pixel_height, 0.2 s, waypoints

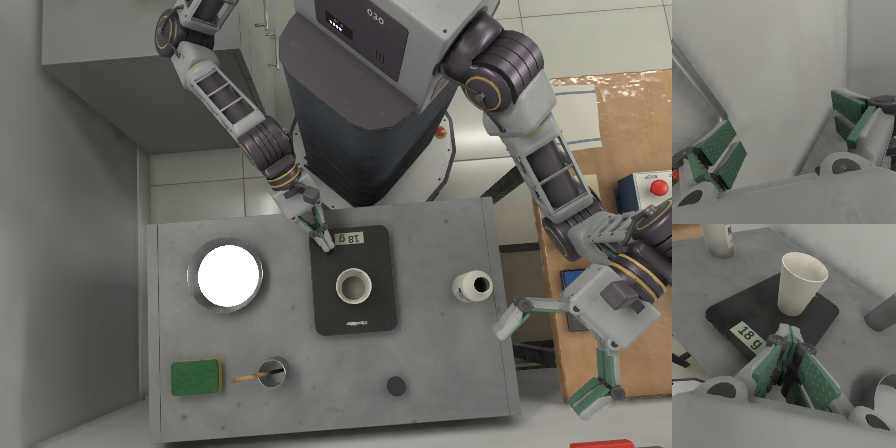R -47 1014 149, 44 60 -67, -83 0 -55, 0. L 229 643 -70, -69 22 -69, -70 1 71, 112. Camera 1071, -2 98 17, 100 2 0

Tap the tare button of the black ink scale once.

R322239049500500499500 L534372428500500500500
